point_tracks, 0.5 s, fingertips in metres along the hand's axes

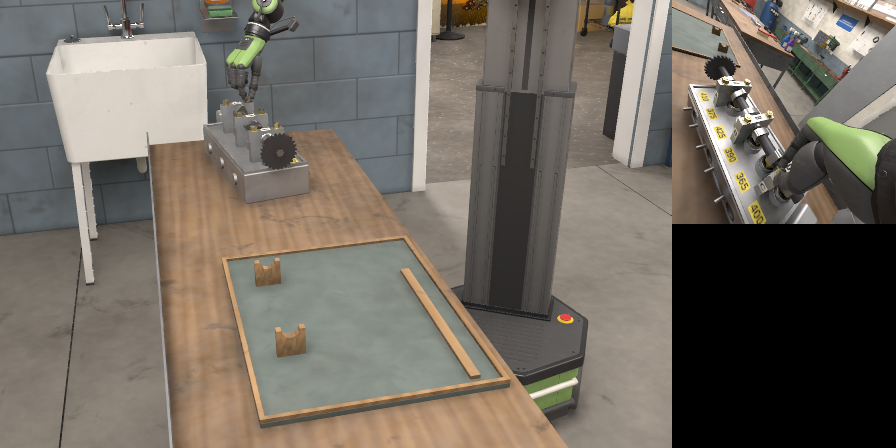R -215 -316 1938, 1 91 42, -60 35 -72, 1, tips 15 36 125, 17 60 126, 7 45 70, -11 41 61. Base. Camera 1562, -1 -90 -43
0: (244.2, 44.6, 1.887)
1: (250.1, 92.8, 1.946)
2: (244.2, 94.7, 1.931)
3 thumb: (0.015, 0.036, 0.125)
4 index: (0.017, 0.060, 0.126)
5 middle: (0.007, 0.045, 0.070)
6 ring: (-0.011, 0.041, 0.061)
base: (0.000, 0.000, 0.000)

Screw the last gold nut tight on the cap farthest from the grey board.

0: (244.4, 44.6, 1.888)
1: (251.0, 92.5, 1.948)
2: (243.7, 95.0, 1.929)
3 thumb: (0.009, 0.034, 0.125)
4 index: (0.023, 0.062, 0.125)
5 middle: (0.007, 0.045, 0.069)
6 ring: (-0.011, 0.042, 0.061)
